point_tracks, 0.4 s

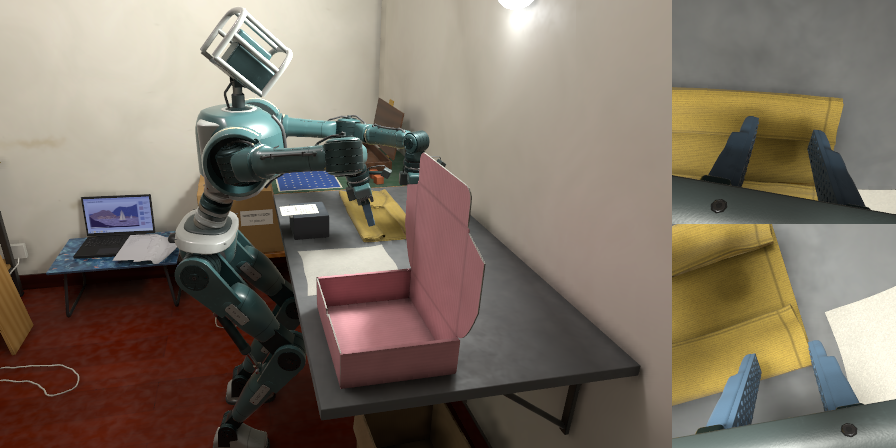R 101 -17 1533, 27 87 42, 9 41 -91, 43. L 240 -53 1591, 1 92 40, 1 40 -92, 44. Base. Camera 666, 0 -92 -40
0: (358.7, 181.5, 1.483)
1: (367.1, 213.4, 1.561)
2: (370.2, 221.7, 1.504)
10: (413.6, 169.3, 1.543)
11: (413.1, 209.9, 1.562)
12: (410.0, 202.3, 1.621)
base: (0.000, 0.000, 0.000)

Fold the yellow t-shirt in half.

0: (356.5, 182.4, 1.482)
1: (364.3, 214.1, 1.562)
2: (369.5, 222.0, 1.505)
10: (416.7, 175.9, 1.516)
11: (417.6, 217.1, 1.535)
12: (411.1, 209.2, 1.593)
